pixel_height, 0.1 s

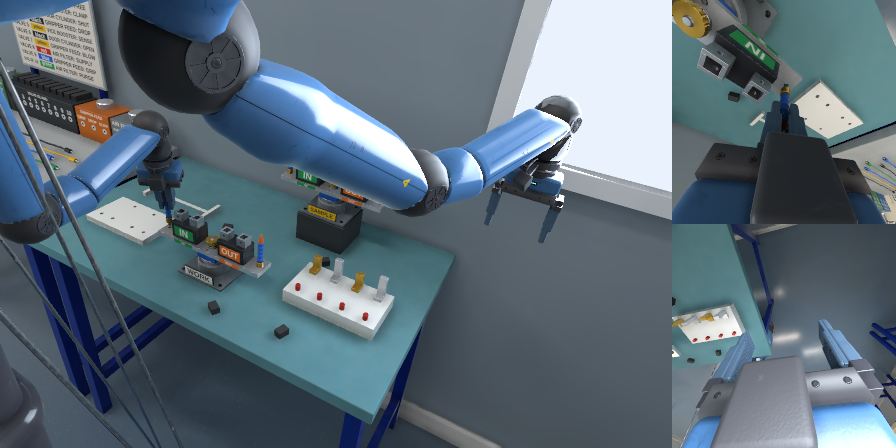R 402 460 751, 0 100 0, 88 0 -47, 94. L -368 626 994, 0 98 21, -100 0 -4, 12. Base. Camera 779, 5 55 84, 100 -10 0

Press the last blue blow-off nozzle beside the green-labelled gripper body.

R515225319 L166202151501500501488 B500500500
